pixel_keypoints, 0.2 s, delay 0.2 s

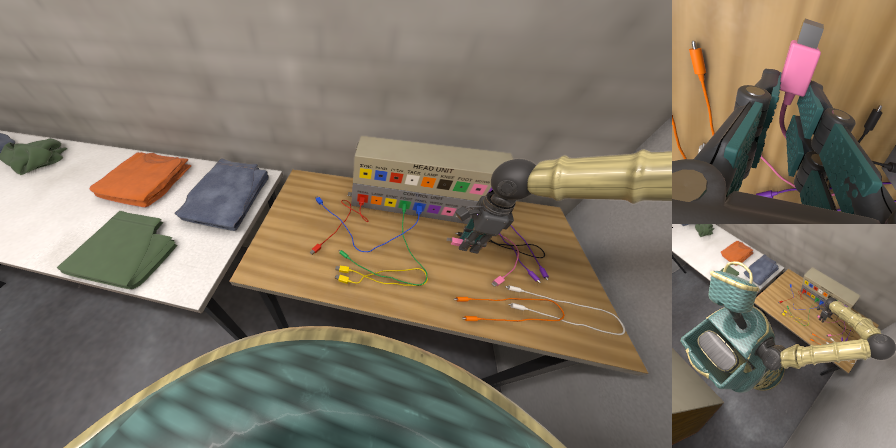R 386 55 697, 0 65 76, 28 -73 63, 17. Base. Camera 701, 0 -65 -76

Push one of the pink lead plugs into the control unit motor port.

R627493558607532565612528543 B500500500
